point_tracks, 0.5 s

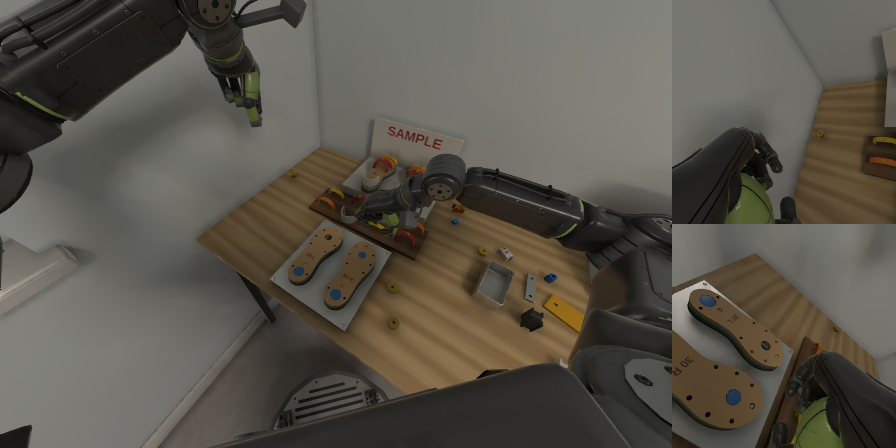R 99 18 571, 3 66 75, -84 -39 38, 17, tips 16 25 106, 17 70 108, 6 44 74, -10 40 66, -21 39 59. L -154 -206 448, 0 66 75, 19 74 -65, 16, tips 17 -25 106, 17 -69 107, 6 -44 74, -10 -40 66, -21 -39 59. Base. Head -11 49. Camera 533, 0 -66 -75
0: (379.1, 194.1, 0.481)
1: (380.3, 232.8, 0.564)
2: (367.2, 227.0, 0.578)
3: (0.016, 0.025, 0.106)
4: (0.017, 0.070, 0.108)
5: (0.006, 0.044, 0.074)
6: (-0.010, 0.040, 0.066)
7: (-0.021, 0.039, 0.059)
10: (238.7, 44.4, 0.358)
11: (257.6, 124.0, 0.436)
12: (258.1, 116.1, 0.459)
13: (0.017, -0.025, 0.106)
14: (0.017, -0.069, 0.107)
15: (0.006, -0.044, 0.074)
16: (-0.010, -0.040, 0.066)
17: (-0.021, -0.039, 0.059)
base: (0.000, 0.000, 0.000)
head: (-0.198, 0.851)

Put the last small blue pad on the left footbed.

0: (428.4, 173.2, 0.498)
1: (422.3, 213.9, 0.581)
2: (408.6, 208.6, 0.595)
5: (0.006, 0.044, 0.075)
7: (-0.021, 0.039, 0.060)
10: (238.9, 44.4, 0.358)
11: (257.8, 124.0, 0.436)
12: (258.3, 116.1, 0.460)
13: (0.016, -0.025, 0.106)
15: (0.006, -0.043, 0.075)
17: (-0.021, -0.039, 0.060)
